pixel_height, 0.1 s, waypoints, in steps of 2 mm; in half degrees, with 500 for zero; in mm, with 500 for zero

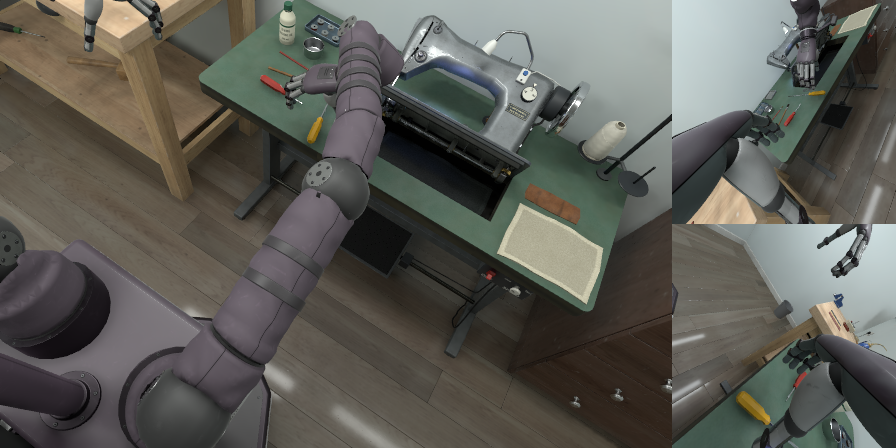R 58 772 744, 1 97 23, -97 -5 22, 109, tips 15 -20 139, 21 105 141, 4 103 141, -13 100 136, -28 109 119. L -352 622 743, 0 100 0, -87 0 -49, 114, tips 15 25 137, 21 -109 140, 4 -110 141, -13 -110 136, -28 -109 119. Camera 1646, 12 87 48, 99 -14 0

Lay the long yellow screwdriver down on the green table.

R318117474500500500505t500495499i500504500m500506499r500509500l500502499 L122038512500501500500t500500501i500500500m500500500r500500500l500498499
